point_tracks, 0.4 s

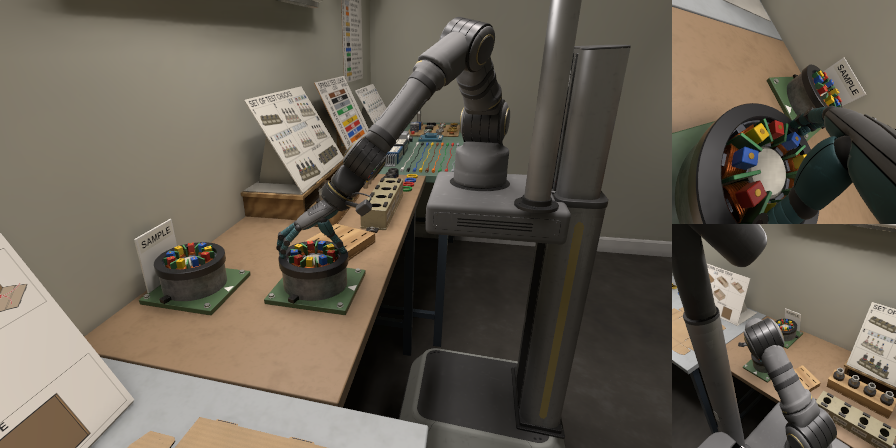R -47 61 837, 3 90 43, -100 5 -4, 81, tips 12 -22 97, 18 100 98, 3 102 98. Base. Camera 1274, -5 -92 -38
0: (308.4, 198.0, 0.785)
1: (336.7, 251.9, 0.839)
2: (286.7, 254.6, 0.835)
3: (0.012, -0.022, 0.097)
4: (0.018, 0.100, 0.098)
5: (0.003, 0.102, 0.098)
base: (0.000, 0.000, 0.000)

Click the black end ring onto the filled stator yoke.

0: (308.6, 188.6, 0.778)
1: (337.1, 243.5, 0.832)
2: (286.7, 246.4, 0.828)
3: (0.013, -0.006, 0.103)
4: (0.018, 0.090, 0.101)
5: (0.003, 0.099, 0.098)
